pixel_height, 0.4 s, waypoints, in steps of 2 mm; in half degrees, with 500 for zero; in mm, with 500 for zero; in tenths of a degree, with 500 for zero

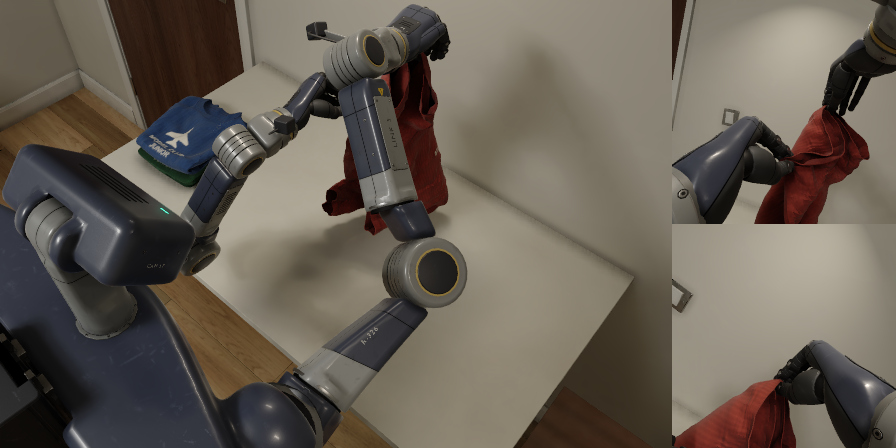R 140 596 874, 34 82 46, 49 -57 66, 0, tips 15 40 126, 22 52 126, 5 52 126, -13 47 122, -27 49 109. L 39 694 861, 89 39 23, -3 56 -83, 0, tips 15 -39 125, 22 -50 126, 7 -49 126, -13 -47 122, -27 -49 109. Base. Camera 1897, 0 77 64, 100 0 0

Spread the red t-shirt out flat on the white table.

R422058646501496500500t504540479i496477489m500489494r500500500l500501500 L350087613518511516500t505464481i497520490m498513493r500499500l500499500 B500500500
